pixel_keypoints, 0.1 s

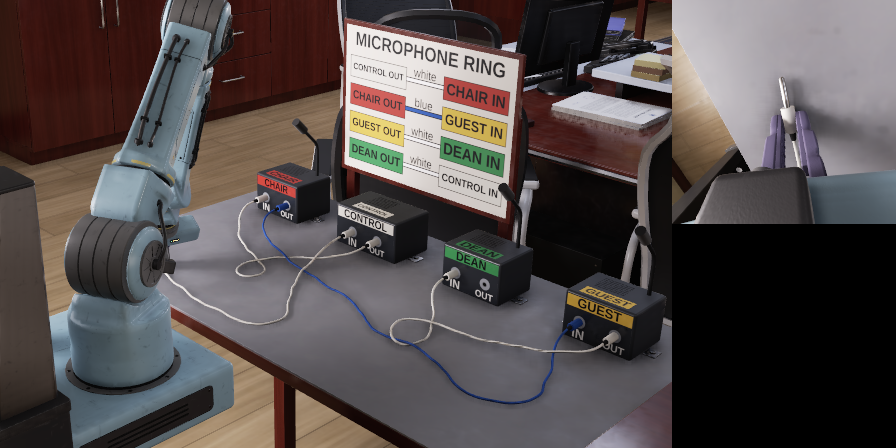R -348 68 1896, -25 69 68, 84 -19 51, 12. Base. Camera 814, 1 -92 -39

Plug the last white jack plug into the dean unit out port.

R325481498312549500322545497
